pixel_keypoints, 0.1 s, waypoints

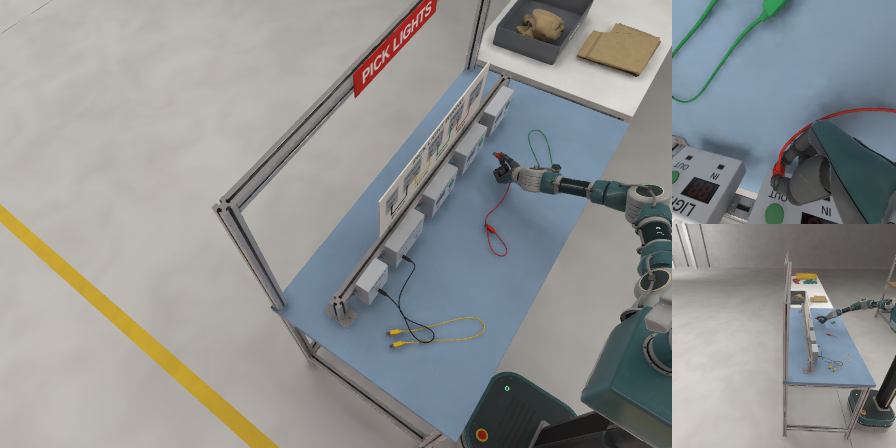R 608 -241 1615, -29 -78 56, 11 55 83, 2, tips 15 34 125, 16 57 127, 6 45 62, -10 43 56, -22 42 51. Base. Camera 2252, -9 -50 -86

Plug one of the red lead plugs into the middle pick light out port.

R677434508660399512660402506t501515496i503484494m500499501r500500500l501499501 B500500500
